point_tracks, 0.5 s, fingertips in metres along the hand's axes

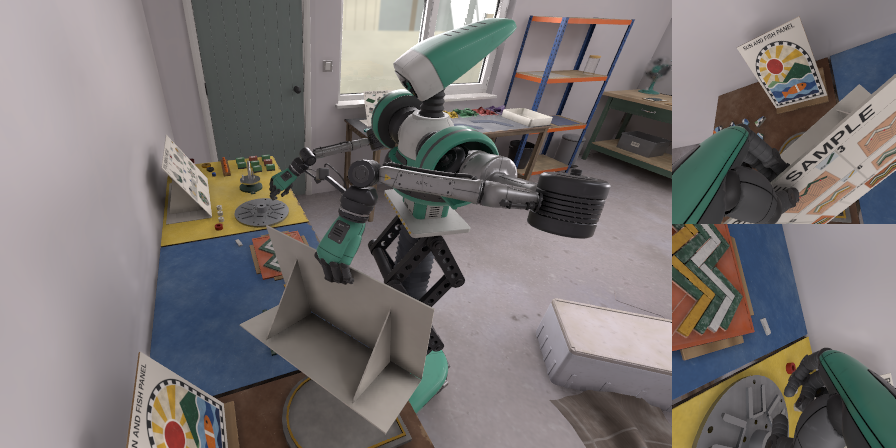R -248 -113 1454, -38 56 73, -66 39 -64, 11, tips 18 29 107, 18 65 108, 6 44 74, -10 40 66, -22 39 59. L 5 101 715, 15 71 69, 66 -59 46, 0, tips 15 -37 124, 21 -50 125, 4 -49 124, -12 -48 121, -27 -53 109. Base. Camera 837, 3 -84 -55
0: (284.7, 178.2, 1.366)
1: (280.0, 195.4, 1.464)
2: (274.4, 197.9, 1.444)
3 thumb: (0.018, 0.029, 0.107)
4 index: (0.018, 0.065, 0.108)
5 middle: (0.006, 0.044, 0.074)
6 ring: (-0.010, 0.040, 0.066)
7 little: (-0.022, 0.039, 0.059)
10: (327.7, 231.8, 0.632)
11: (340.5, 267.7, 0.720)
12: (334.2, 274.0, 0.711)
13 thumb: (0.015, -0.037, 0.124)
14 index: (0.021, -0.050, 0.125)
15 middle: (0.004, -0.049, 0.124)
16 ring: (-0.012, -0.048, 0.121)
17 little: (-0.027, -0.053, 0.109)
base: (0.000, 0.000, 0.000)

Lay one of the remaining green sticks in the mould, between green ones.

0: (284.8, 178.2, 1.365)
1: (280.1, 195.4, 1.463)
2: (274.5, 197.9, 1.443)
3 thumb: (0.018, 0.029, 0.106)
5 middle: (0.006, 0.044, 0.073)
7 little: (-0.021, 0.040, 0.059)
10: (328.0, 231.6, 0.631)
11: (340.7, 267.5, 0.719)
12: (334.3, 274.0, 0.710)
13 thumb: (0.015, -0.049, 0.120)
14 index: (0.020, -0.042, 0.122)
15 middle: (0.004, -0.046, 0.122)
16 ring: (-0.012, -0.047, 0.121)
17 little: (-0.028, -0.053, 0.110)
base: (0.001, -0.019, -0.256)
